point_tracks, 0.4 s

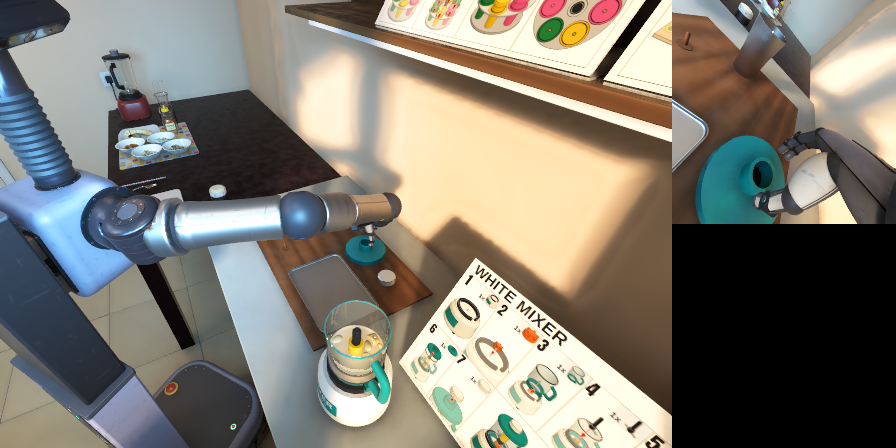R 95 37 1012, 1 78 63, -22 -61 76, 54, tips 13 6 105, 20 73 105, 5 73 105, -8 34 56. Base. Camera 726, -1 -78 -62
0: (368.6, 202.7, 0.937)
1: (370.1, 243.1, 0.984)
2: (362.9, 227.5, 1.040)
3: (0.013, 0.006, 0.105)
4: (0.020, 0.073, 0.105)
5: (0.005, 0.073, 0.105)
6: (-0.008, 0.034, 0.056)
base: (0.000, 0.000, 0.000)

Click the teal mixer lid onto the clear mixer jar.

0: (366.8, 209.6, 0.946)
1: (368.4, 249.3, 0.993)
2: (361.3, 233.5, 1.049)
4: (0.020, 0.072, 0.105)
5: (0.005, 0.072, 0.105)
